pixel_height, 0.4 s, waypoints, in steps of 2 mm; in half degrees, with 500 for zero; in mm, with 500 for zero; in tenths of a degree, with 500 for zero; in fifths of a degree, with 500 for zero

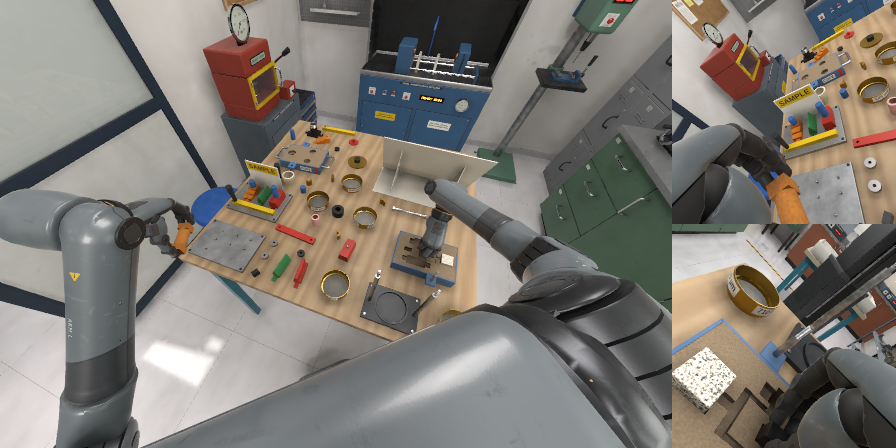R 323 709 404, -13 99 5, -33 1 -94, 11, tips 17 32 123, 25 61 125, 6 60 125, -14 43 56. L -351 418 279, 0 100 1, 9 1 -100, 68, tips 17 -2 124, 27 -87 125, 6 -86 125, -14 -43 56. Base. Head -20 54. Camera 1627, 0 80 59, 100 0 0

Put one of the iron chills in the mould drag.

R424250457497500495489t501510497i500495498m500495498r500500500 L179234604500500500485t500489500i502505501m499506499r500500500 B500500500 E500500
